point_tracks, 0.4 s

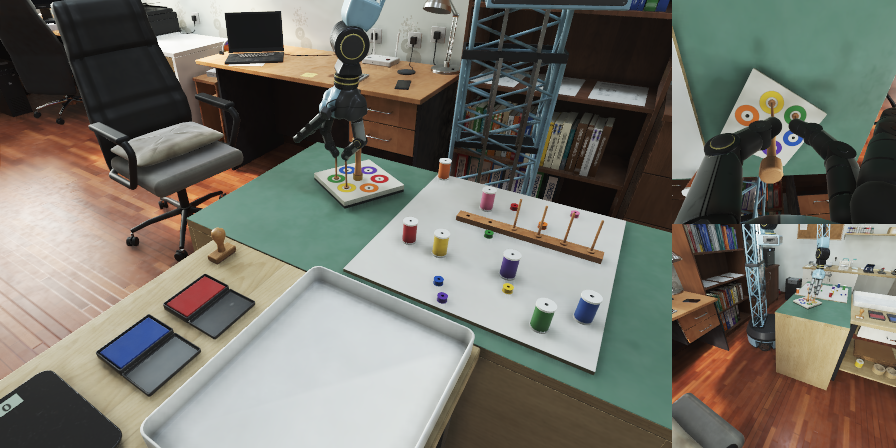R 14 -193 1151, -6 80 60, -84 -37 41, 8, tips 0 -15 174, 30 123 158, 0 17 178, -30 125 157. Base. Camera 1390, -2 -83 -56
0: (343.4, 107.1, 1.080)
1: (344.7, 152.1, 1.146)
2: (335.7, 148.9, 1.157)
3: (0.000, -0.015, 0.174)
4: (0.030, 0.123, 0.158)
5: (0.000, 0.017, 0.178)
6: (-0.030, 0.125, 0.157)
base: (0.000, 0.000, 0.000)

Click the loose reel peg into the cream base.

0: (352.6, 102.7, 1.061)
1: (359.3, 150.4, 1.121)
2: (338.3, 143.5, 1.145)
3: (0.000, -0.042, 0.178)
4: (0.030, 0.126, 0.156)
5: (0.000, 0.026, 0.178)
6: (-0.030, 0.124, 0.157)
